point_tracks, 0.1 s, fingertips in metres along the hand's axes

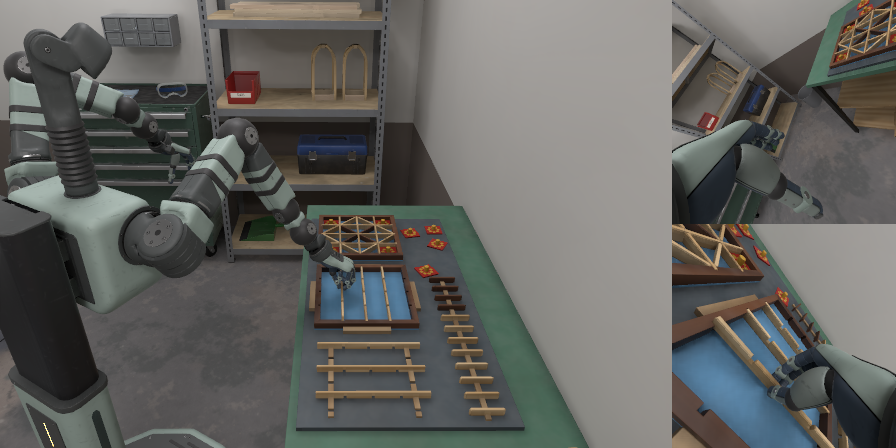R 17 168 1330, 2 89 46, 100 -3 0, 1, tips 13 32 104, 20 46 105, 5 46 105, -8 36 47. L -462 -148 1462, -1 88 48, -49 42 -76, 81, tips 13 10 103, 18 -89 104, 3 -89 105, -11 -90 102. Base. Camera 834, 1 -88 -48
0: (340.4, 246.2, 1.275)
1: (337.3, 284.1, 1.330)
2: (345.0, 283.9, 1.330)
3 thumb: (0.013, 0.032, 0.104)
4 index: (0.020, 0.046, 0.105)
5 middle: (0.005, 0.046, 0.105)
6 ring: (-0.008, 0.036, 0.047)
10: (176.3, 135.7, 1.404)
11: (169.7, 179.8, 1.423)
12: (194.1, 168.5, 1.500)
13 thumb: (0.013, 0.010, 0.103)
14 index: (0.018, -0.089, 0.104)
15 middle: (0.003, -0.089, 0.105)
16 ring: (-0.011, -0.090, 0.102)
base: (0.000, 0.000, 0.000)

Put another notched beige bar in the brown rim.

0: (340.5, 247.9, 1.275)
1: (337.5, 285.3, 1.332)
2: (344.7, 285.2, 1.332)
3 thumb: (0.015, 0.047, 0.099)
4 index: (0.018, 0.038, 0.103)
5 middle: (0.005, 0.038, 0.102)
6 ring: (-0.008, 0.037, 0.047)
10: (176.4, 135.8, 1.404)
11: (169.8, 179.8, 1.423)
12: (194.2, 168.5, 1.500)
